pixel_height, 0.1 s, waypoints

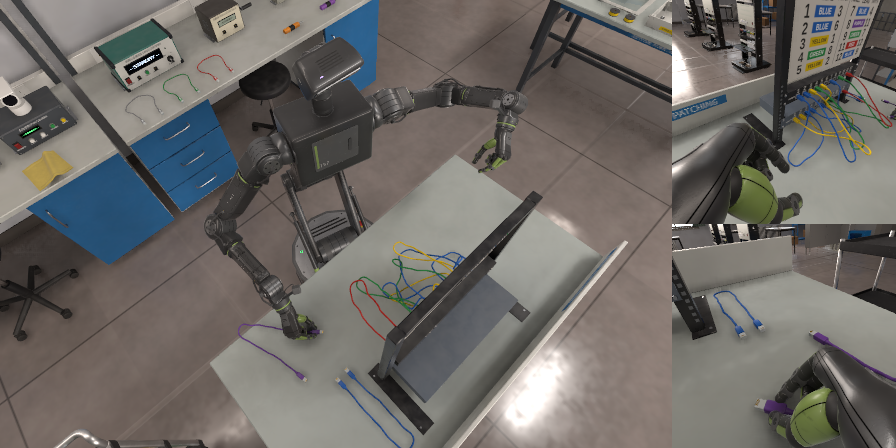R -154 1308 320, 63 77 -4, -7 1 -100, 2, tips 15 34 124, 16 57 126, 6 45 63, -10 42 56, -22 42 51. L 426 1038 805, -61 77 -18, -29 -1 96, 14, tips 15 -26 124, 15 -67 126, 7 -44 74, -10 -40 66, -21 -39 60. Base. Camera 1322, -5 87 49, 100 6 0

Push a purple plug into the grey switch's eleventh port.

R312330024500500500498t501517494i503483494m500500500r500500500l500500500 L478164284500500499499t500500500i501499500m500500500r500500500l500500500 B500500500
